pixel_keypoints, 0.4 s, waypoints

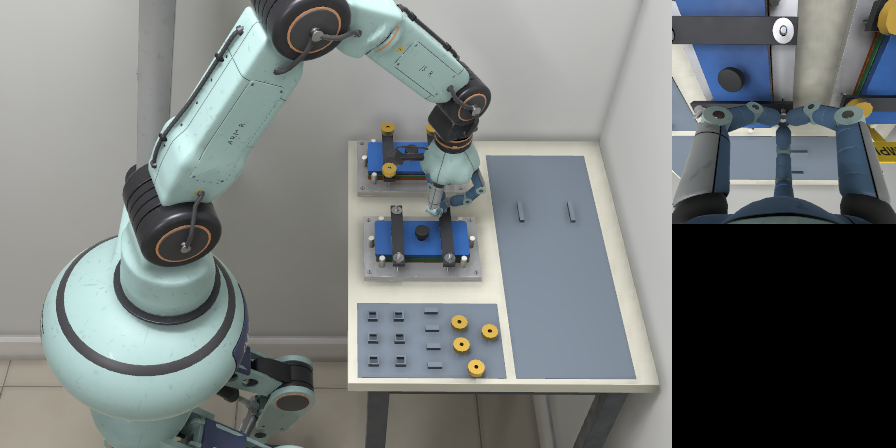R 186 -35 1527, 1 64 76, 50 -66 55, 12, tips 0 -14 132, 12 5 132, -13 7 132. Base. Camera 1209, -1 -64 -77

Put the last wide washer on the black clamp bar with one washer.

R613401505604480506609467502t500504497i496498497m505497497 B499500500
